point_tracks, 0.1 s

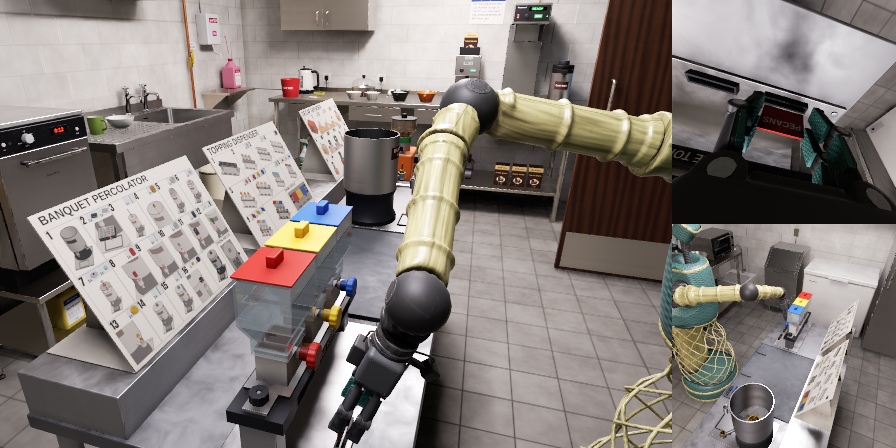R 27 294 722, -36 82 45, -29 36 -89, 59. Base. Camera 614, 0 -93 -38
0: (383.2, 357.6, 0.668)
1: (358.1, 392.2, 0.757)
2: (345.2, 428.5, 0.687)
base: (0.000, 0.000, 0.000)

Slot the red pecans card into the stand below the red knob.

0: (383.7, 364.1, 0.671)
1: (357.8, 400.1, 0.756)
2: (346.8, 431.7, 0.695)
